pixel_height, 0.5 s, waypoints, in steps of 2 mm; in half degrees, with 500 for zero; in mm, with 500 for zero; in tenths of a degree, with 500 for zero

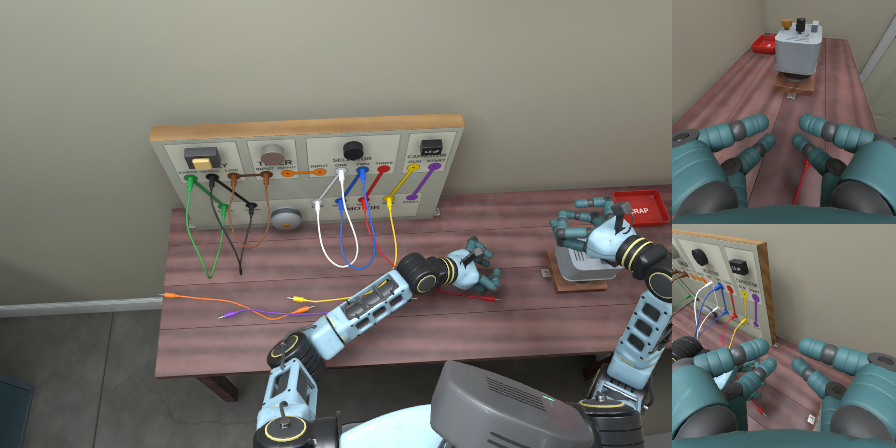R 431 856 467, -49 43 76, 84 0 55, 25, tips 19 -21 109, 19 21 110, -19 17 131, -19 -16 131. L 359 1089 453, 86 44 25, 28 1 -96, 25, tips 19 20 109, 19 -21 109, -19 -17 131, -19 17 131. Base. Camera 1996, 0 89 46, 100 0 0

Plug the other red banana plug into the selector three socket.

R562212570500500500501t500500500i500500500m500500500r500500501 L493290428499545498499t500499499i500500500m500500500r500500500 B500500500
